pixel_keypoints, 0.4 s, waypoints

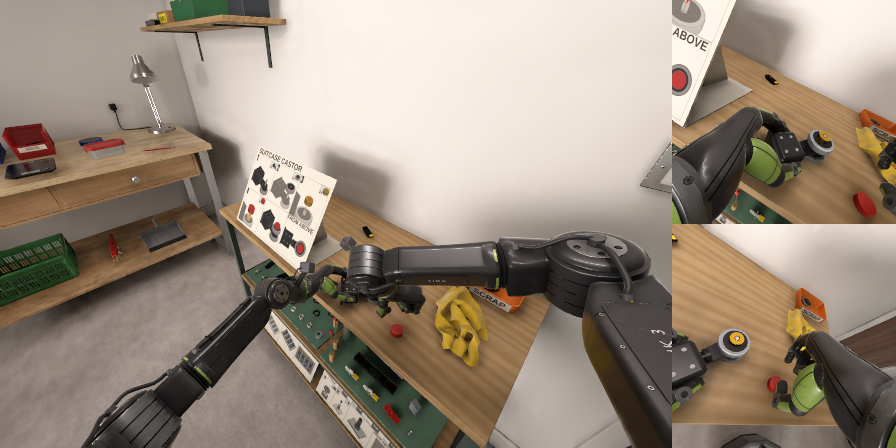R 139 201 619, -1 82 57, 89 -25 38, 16, tips 15 25 106, 18 69 108, 6 45 70, -10 41 62, -22 40 56. L 39 178 711, 83 49 27, -8 59 -80, 45, tips 20 -17 124, 25 -78 125, 8 -77 125, -10 -43 56, -22 -41 51. Base. Camera 577, 0 -83 -56

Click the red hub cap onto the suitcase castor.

R569601500553658497569647500t501495500i499504500m500499504r500500502l500501500 L476573510513615517514593500t502447475i496529491m498528490r500500500l500500500 B500500500
